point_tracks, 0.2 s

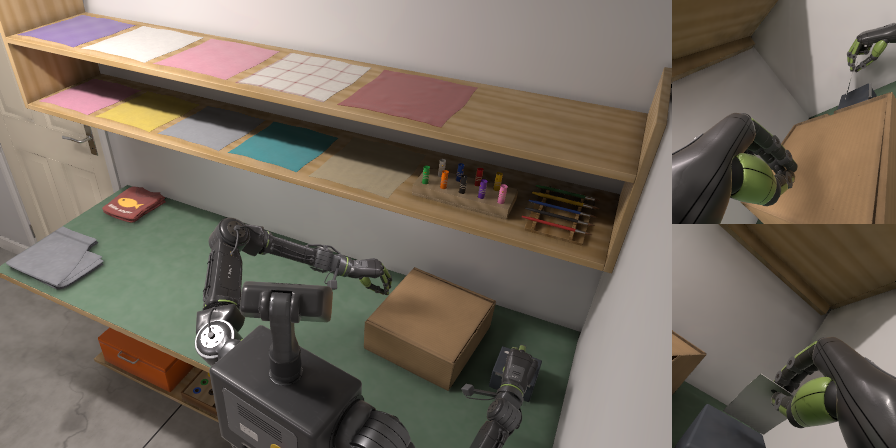R 504 369 1585, 40 1 92, 25 -97 -9, 0, tips 15 42 123, 23 53 125, 7 53 125, -10 43 56, -22 42 51. L 148 204 1743, 52 69 49, -85 44 28, 0, tips 13 -42 123, 21 -50 125, 5 -50 125, -12 -51 122, -28 -53 109. Base. Camera 1384, 0 -82 -58
0: (511.7, 365.6, 1.475)
1: (515.7, 359.7, 1.586)
2: (517.7, 352.9, 1.584)
3: (0.015, 0.042, 0.123)
4: (0.023, 0.053, 0.125)
5: (0.007, 0.053, 0.125)
6: (-0.010, 0.043, 0.056)
7: (-0.022, 0.042, 0.051)
10: (363.9, 263.9, 1.684)
11: (380.7, 291.2, 1.746)
12: (386.4, 288.5, 1.740)
13: (0.013, -0.042, 0.123)
14: (0.021, -0.050, 0.125)
15: (0.005, -0.050, 0.125)
16: (-0.012, -0.051, 0.122)
17: (-0.028, -0.053, 0.109)
base: (0.000, 0.000, 0.000)

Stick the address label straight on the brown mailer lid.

0: (512.0, 361.6, 1.469)
1: (516.1, 355.9, 1.580)
2: (518.1, 349.1, 1.578)
3: (0.017, 0.051, 0.120)
4: (0.022, 0.048, 0.123)
5: (0.006, 0.047, 0.122)
7: (-0.021, 0.041, 0.052)
13: (0.013, -0.044, 0.122)
14: (0.022, -0.048, 0.124)
15: (0.005, -0.049, 0.125)
16: (-0.012, -0.052, 0.122)
17: (-0.028, -0.054, 0.109)
